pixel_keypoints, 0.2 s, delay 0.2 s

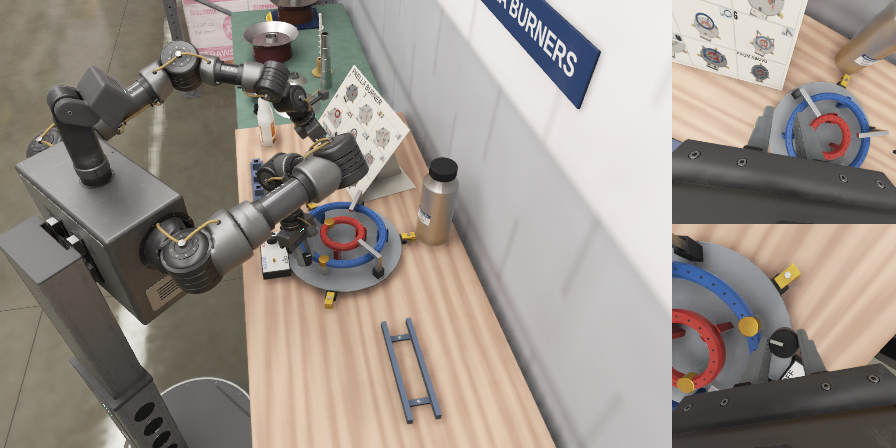R -86 95 1488, 23 78 58, -56 60 -58, 34. L -30 -244 1582, 47 46 75, 40 65 -65, 27. Base. Camera 2138, -1 -70 -71

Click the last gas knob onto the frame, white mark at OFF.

R430489542444536531438541546 L469342500 B500500500
